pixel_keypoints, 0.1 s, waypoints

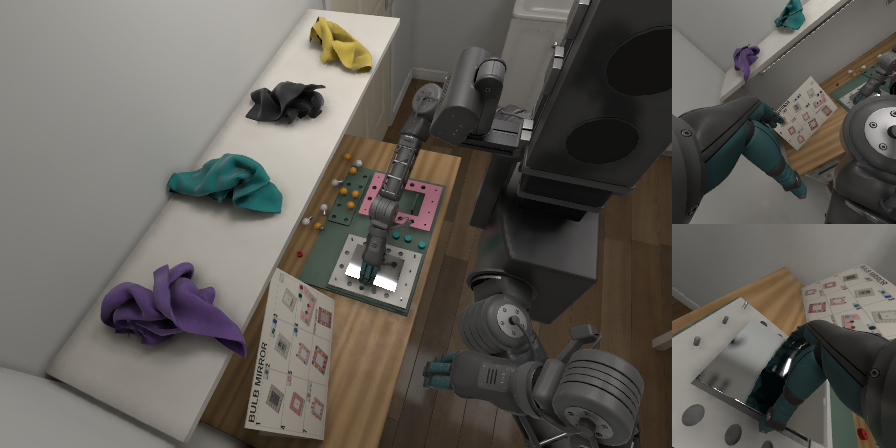R 133 149 1319, 1 56 83, -35 78 -52, 96, tips 16 -22 117, 21 114 119, 4 113 122, -13 113 119. L 214 252 617, 11 54 84, 93 25 -28, 96, tips 15 12 123, 21 -106 124, 4 -106 125, -13 -107 122. Base. Camera 1250, -11 -54 -84

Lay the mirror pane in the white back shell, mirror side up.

R540537501542542501533585500t498507502i500493503m500493501r500497501 L647707501 B500499500
